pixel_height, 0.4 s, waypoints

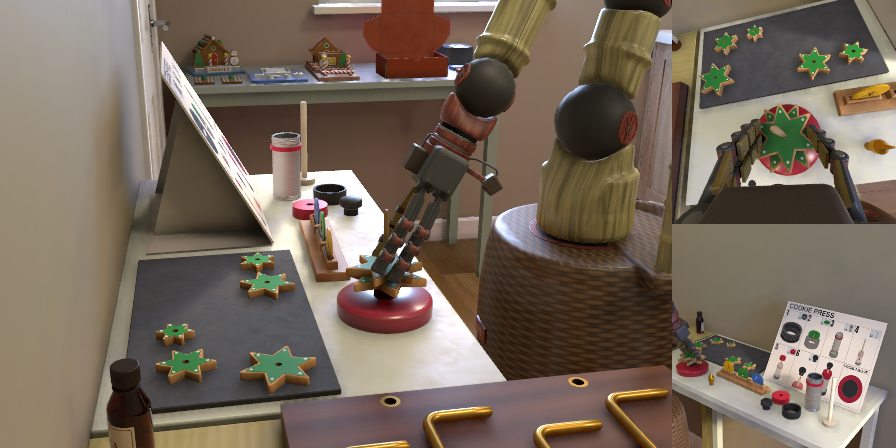R 74 425 1039, -48 87 -11, -7 9 99, 73. Camera 512, 0 34 94, 100 0 0

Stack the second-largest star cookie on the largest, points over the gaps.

R386255088500500500511
